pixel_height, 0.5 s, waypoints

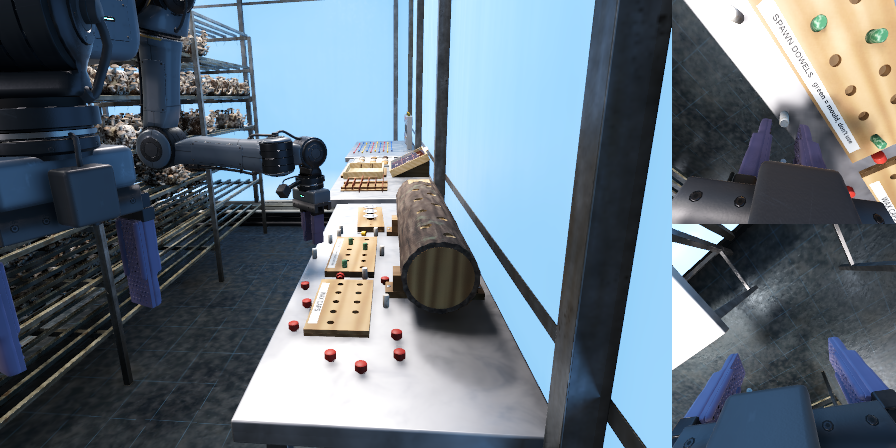R -194 149 292, 0 100 0, -50 0 -86, 94. L -67 324 1021, 0 100 0, 62 0 -79, 28. Base. Camera 381, -1 28 96, 100 4 0

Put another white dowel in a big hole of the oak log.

R083316232 L314246030500499500500
